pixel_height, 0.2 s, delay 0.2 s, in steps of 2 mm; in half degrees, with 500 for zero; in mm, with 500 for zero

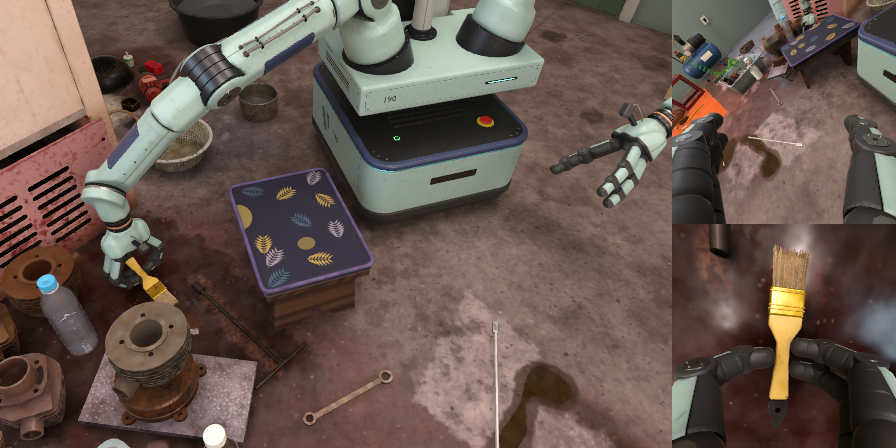R -449 1066 811, 6 100 -6, -66 0 -75, 16, tips 0 -22 158, 15 17 159, -15 17 159. L 549 704 815, -77 53 -34, -12 40 91, 152, tips 0 92 177, 15 -91 178, -15 -91 178. Camera 1090, 3 73 69, 100 -4 0

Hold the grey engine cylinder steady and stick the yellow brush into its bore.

R138268026500500500484t500511495i500491496m500490495 L582179193
